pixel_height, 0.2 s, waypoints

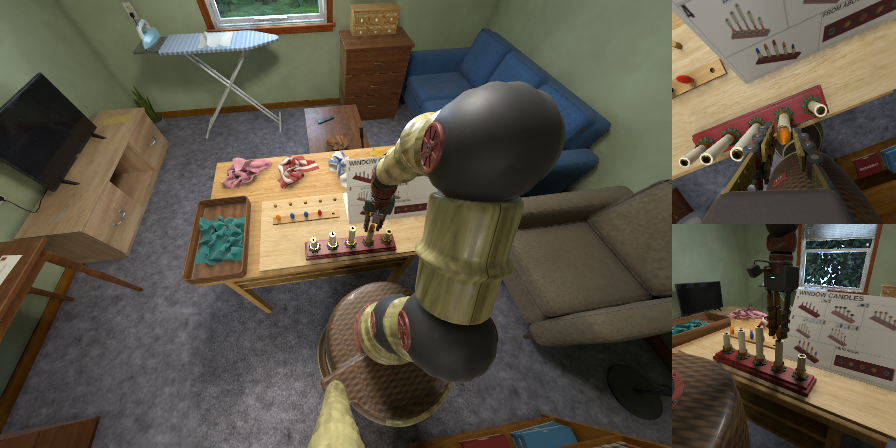R 142 741 442, 0 100 0, 98 0 -21, 29. Camera 925, 0 85 52, 100 0 0

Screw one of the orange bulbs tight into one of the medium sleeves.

R372225184500440500500
